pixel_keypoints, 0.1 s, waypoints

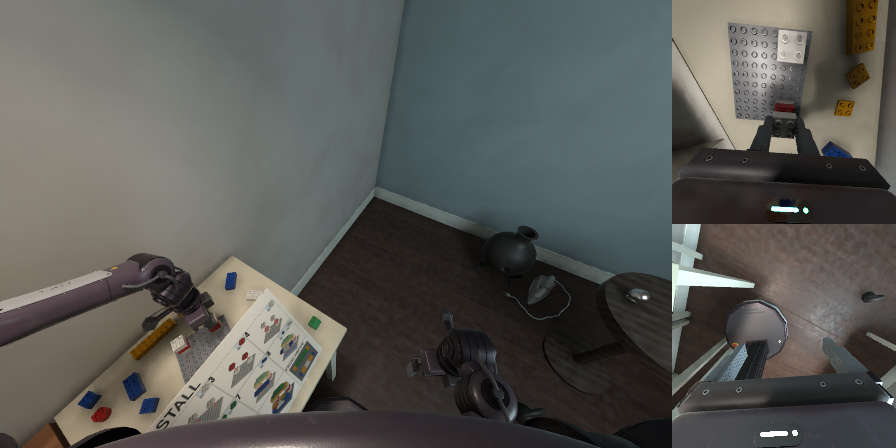R 248 372 590, 0 67 75, 100 -1 1, 110. L -389 293 711, 0 66 75, -63 -58 52, 30. Base. Camera 804, 0 -67 -75

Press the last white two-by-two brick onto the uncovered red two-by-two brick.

R613702499571718499621716499 L355618504371635500375650508 B500500500
